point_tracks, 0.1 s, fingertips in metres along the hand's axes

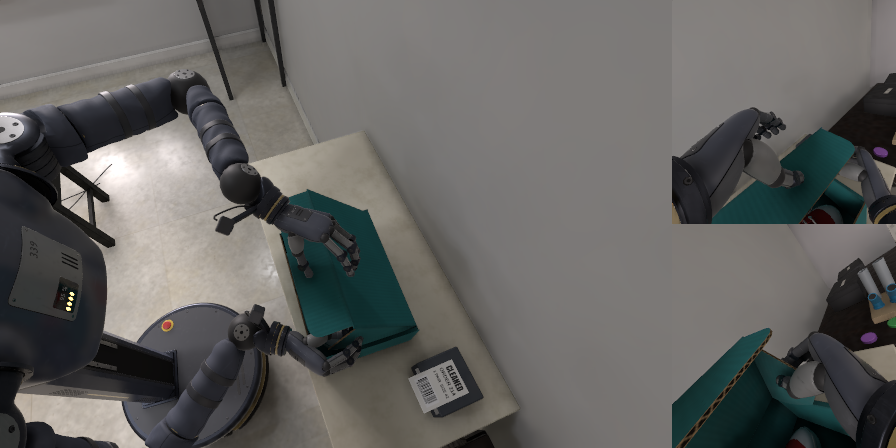R 39 230 705, 91 -28 31, 41 73 -55, 0, tips 12 39 124, 20 52 125, 4 52 125, -13 49 121, -27 49 109. L -16 85 657, 34 82 46, -89 12 45, 74, tips 17 -5 125, 21 -94 126, 4 -94 125, -13 -94 122, -27 -93 108. Base. Camera 950, 0 -48 -88
0: (298.2, 361.8, 0.668)
1: (352.1, 333.1, 0.710)
2: (356.5, 342.2, 0.700)
3 thumb: (0.012, 0.039, 0.124)
4 index: (0.020, 0.052, 0.125)
5 middle: (0.004, 0.052, 0.125)
6 ring: (-0.013, 0.049, 0.121)
7 little: (-0.027, 0.049, 0.109)
10: (302.3, 214.9, 0.602)
11: (305.2, 269.8, 0.678)
12: (349.2, 266.9, 0.636)
13 thumb: (0.017, -0.005, 0.125)
14 index: (0.021, -0.094, 0.126)
15 middle: (0.004, -0.094, 0.125)
16 ring: (-0.013, -0.094, 0.122)
17 little: (-0.027, -0.093, 0.108)
base: (0.000, 0.000, 0.000)

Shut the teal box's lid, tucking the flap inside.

0: (298.2, 361.6, 0.665)
1: (352.3, 332.8, 0.708)
2: (356.8, 341.8, 0.697)
3 thumb: (0.017, 0.069, 0.109)
4 index: (0.019, 0.033, 0.115)
5 middle: (0.005, 0.045, 0.122)
6 ring: (-0.012, 0.046, 0.120)
10: (313.5, 221.9, 0.633)
11: (311.2, 274.2, 0.710)
12: (359.8, 271.2, 0.666)
13 thumb: (0.015, 0.007, 0.123)
17 little: (-0.028, -0.095, 0.107)
